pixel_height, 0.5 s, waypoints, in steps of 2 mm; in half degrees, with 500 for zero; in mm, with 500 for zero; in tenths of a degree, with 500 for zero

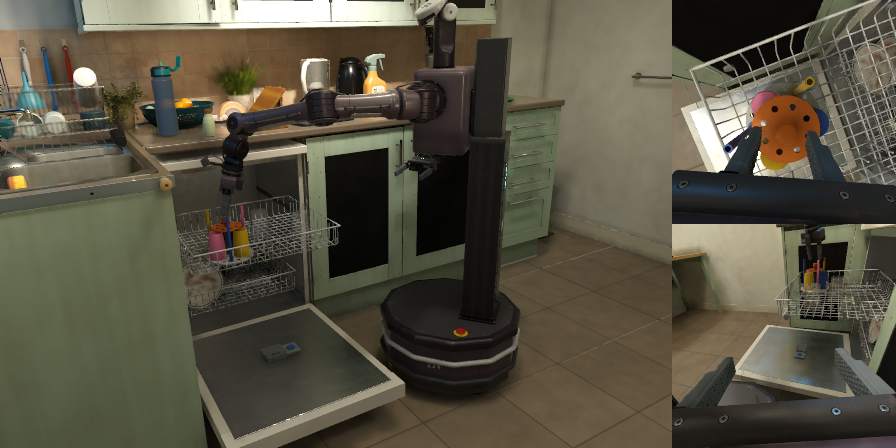R 280 512 2047, -66 26 -70, -73 0 69, 110. L -380 500 1618, -26 97 -1, -5 0 100, 48. Base. Camera 1219, -1 33 94, 100 3 0

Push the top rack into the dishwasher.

R408174354 L237199375522527506500 B500500500
